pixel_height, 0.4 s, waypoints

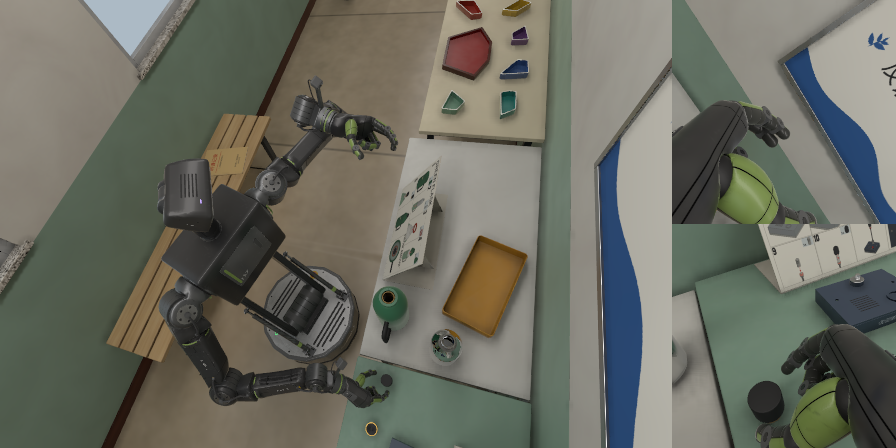R -121 1247 53, 58 73 36, 52 0 -85, 36, tips 15 12 125, 15 82 126, 6 44 72, -10 40 62, -22 39 56. L -43 668 540, 42 8 -90, -87 -27 -42, 75, tips 15 -2 125, 24 -92 125, 6 -92 125, -10 -40 66, -21 -39 60. Base. Camera 1327, -19 87 45, 98 21 0

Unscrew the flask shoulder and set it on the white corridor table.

R378368119503450499499t500500500i501501500m500500501r500500503l501500503 L376148659500500500501t500500500i500500500m500501500r500500500l500500500 B500500500
